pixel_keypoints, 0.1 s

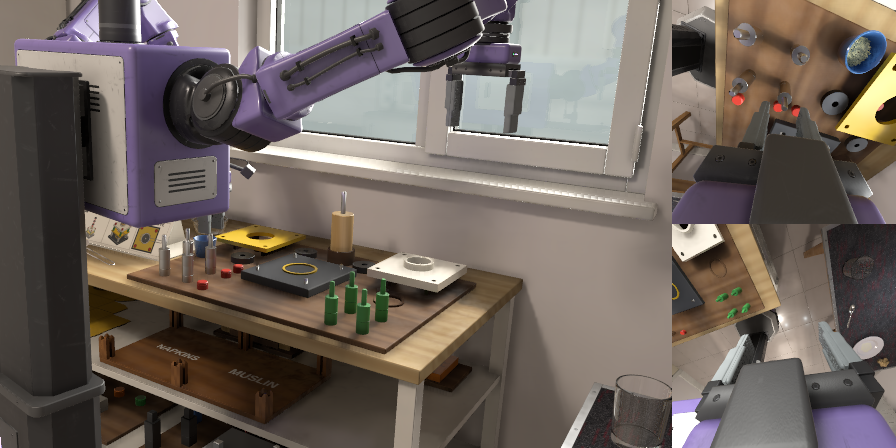R 234 -164 1096, -4 97 24, 75 19 -63, 94. L -283 3 1539, -5 97 25, 40 -21 89, 40. Base. Camera 515, 4 -97 -24

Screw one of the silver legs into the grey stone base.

R650232500 L375442506381515505366523505 B500500500
